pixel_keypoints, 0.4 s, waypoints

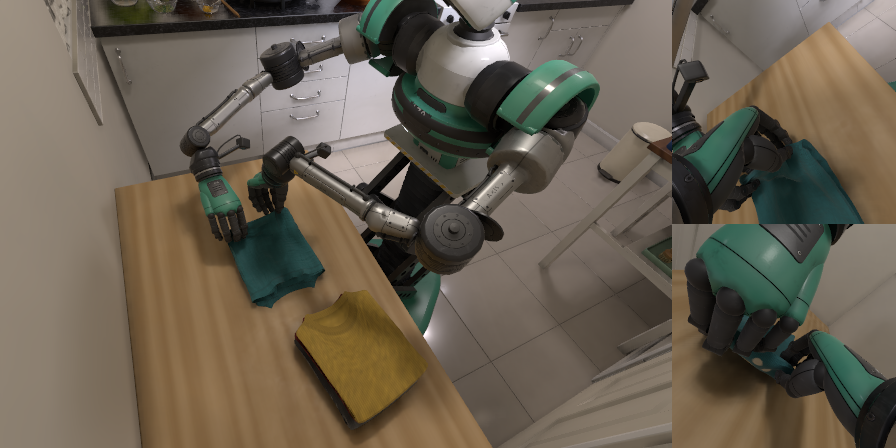R -232 19 810, 5 80 60, 55 48 -68, 4, tips 17 41 122, 22 61 125, 4 59 125, -13 56 122, -28 57 109. L -145 -39 842, 0 77 64, 56 53 -63, 0, tips 16 -43 123, 20 -56 125, 4 -54 125, -13 -51 122, -28 -52 109. Base. Camera 1485, 11 -64 -76

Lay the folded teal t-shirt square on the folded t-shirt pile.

R390446491401507493403512499t500515494i499488496m500494497r500499500l500500500 L435409498442476498439471498t502484493i500513495m501504498r500500500l501500500 B500500500
